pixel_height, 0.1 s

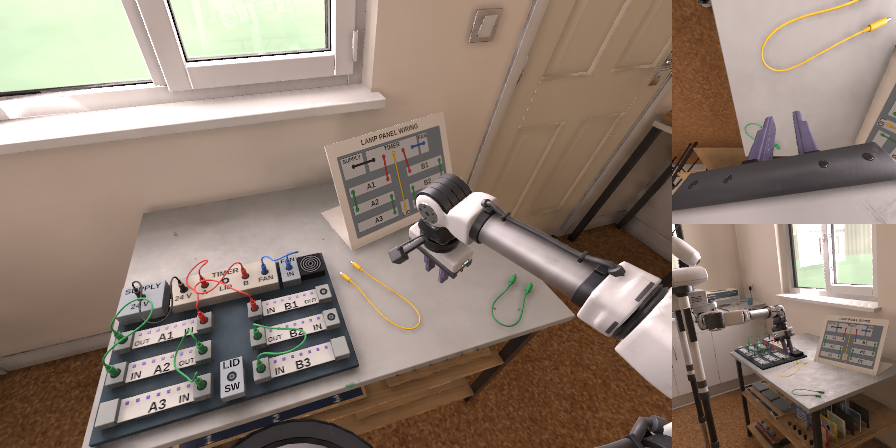R 211 507 390, 21 97 15, -57 0 82, 26. Base. Camera 658, 0 69 72, 100 0 0

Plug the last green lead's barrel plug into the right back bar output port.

R461271127517490478500
